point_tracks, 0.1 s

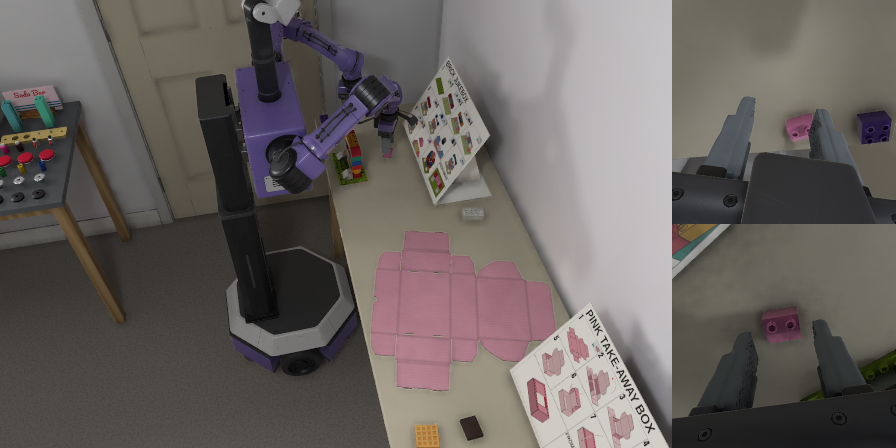R 178 -272 2162, 5 67 74, -27 72 -64, 48. L 62 -403 2255, 6 67 74, -99 -6 13, 48. Base. Camera 1479, -5 -67 -74
0: (387.3, 115.9, 2.073)
1: (389.0, 137.5, 2.184)
2: (384.7, 150.1, 2.140)
10: (351.0, 82.7, 2.167)
11: (342.8, 110.4, 2.259)
12: (361.7, 111.1, 2.251)
base: (0.000, 0.000, 0.000)

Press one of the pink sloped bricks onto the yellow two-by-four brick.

0: (387.3, 116.1, 2.074)
1: (389.1, 137.5, 2.185)
2: (384.8, 150.2, 2.142)
10: (345.9, 81.3, 2.202)
11: (338.0, 110.5, 2.287)
12: (356.3, 107.1, 2.295)
